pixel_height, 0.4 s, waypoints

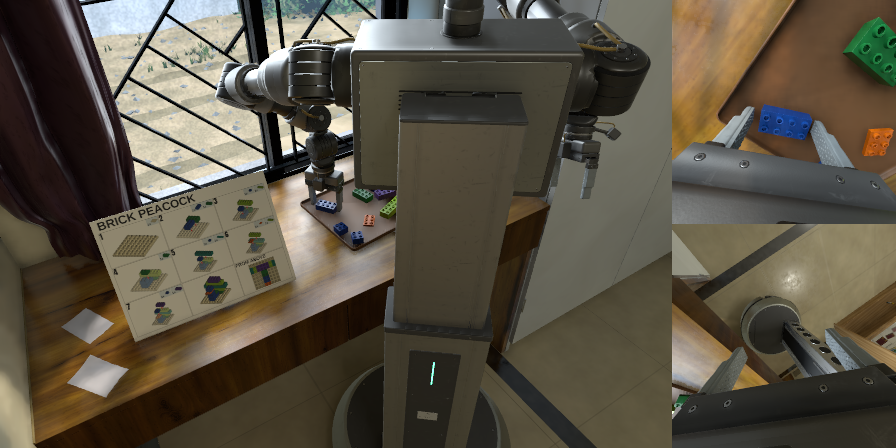R 538 707 990, -6 94 -35, 23 -32 -92, 110. L -76 901 1226, 0 100 0, 89 0 -45, 80. Base. Camera 924, -3 63 78, 100 5 0

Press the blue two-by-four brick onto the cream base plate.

R568187216500500500500 L325203023500501501460 B500500500
